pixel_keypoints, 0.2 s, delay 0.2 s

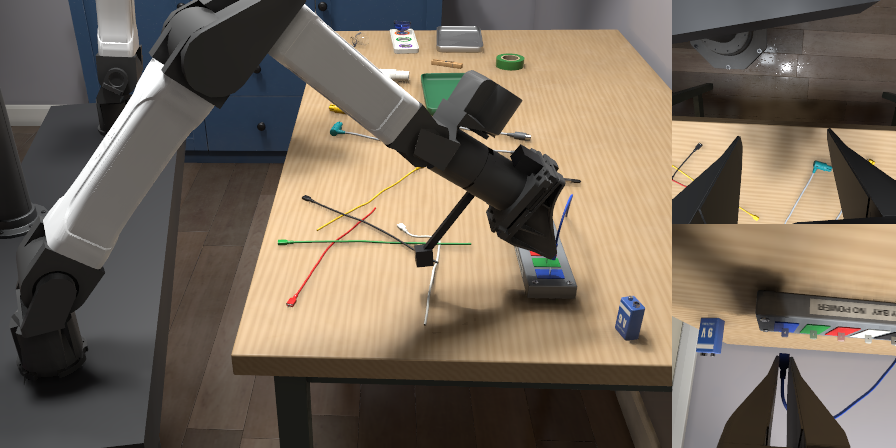R 261 31 934, 85 46 26, 3 -53 85, 9. L -151 -292 1233, -8 86 51, -8 -52 85, 75. Camera 1369, -2 -86 -51

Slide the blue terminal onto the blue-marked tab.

R629480504708556506704540502
